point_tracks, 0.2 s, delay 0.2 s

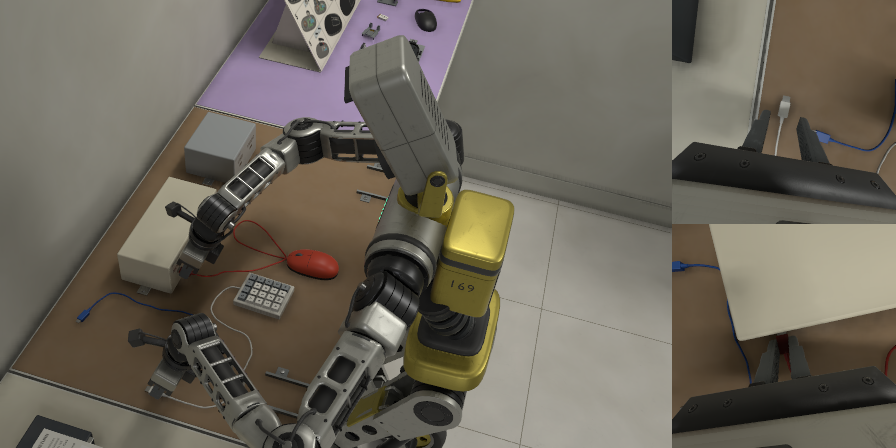R -318 96 1774, -40 56 72, 29 -67 68, 15. L -330 302 1577, -41 54 73, 33 -66 67, 38. Base. Camera 1410, 7 -69 -72
0: (202.5, 237.2, 1.687)
1: (183.1, 273.8, 1.762)
2: (189.8, 262.3, 1.786)
10: (178.5, 354.8, 1.489)
11: (168.6, 369.8, 1.597)
12: (154.2, 393.9, 1.557)
base: (0.000, 0.000, 0.000)

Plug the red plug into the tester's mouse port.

0: (199.3, 236.1, 1.689)
1: (180.6, 269.9, 1.768)
2: (184.6, 263.2, 1.782)
10: (178.0, 354.9, 1.489)
11: (168.3, 369.9, 1.597)
12: (153.8, 394.0, 1.558)
